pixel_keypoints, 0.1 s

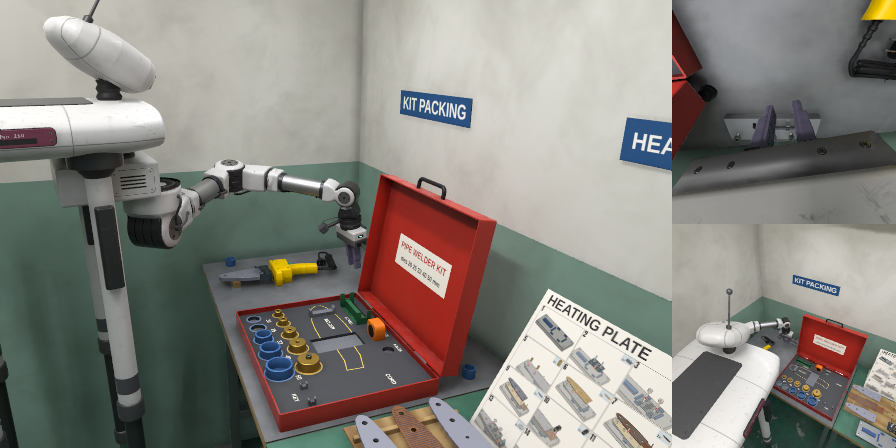R 57 118 1599, 11 92 37, -48 -28 83, 24. Base. Camera 676, 1 -95 -30

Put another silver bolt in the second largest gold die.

R529500516537555516530549516 B500500500
